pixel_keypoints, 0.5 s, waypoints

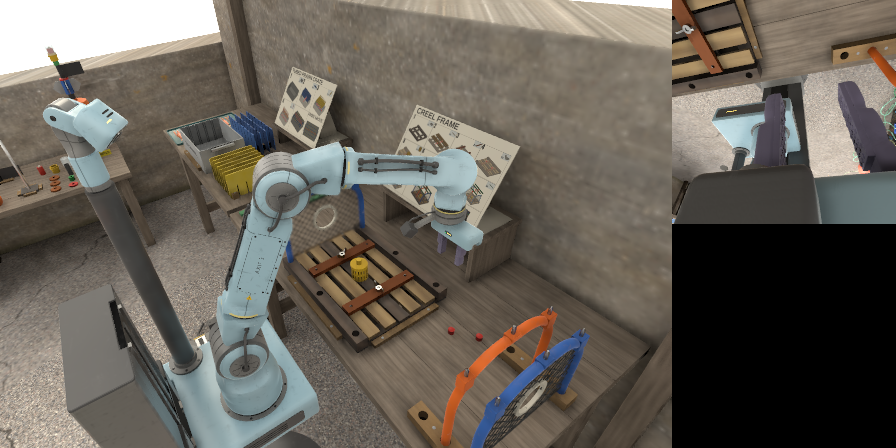R 237 54 881, 7 79 61, 55 48 -68, 38. Base. Camera 950, -8 -80 -60

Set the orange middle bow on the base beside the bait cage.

R683531351658589367683616361
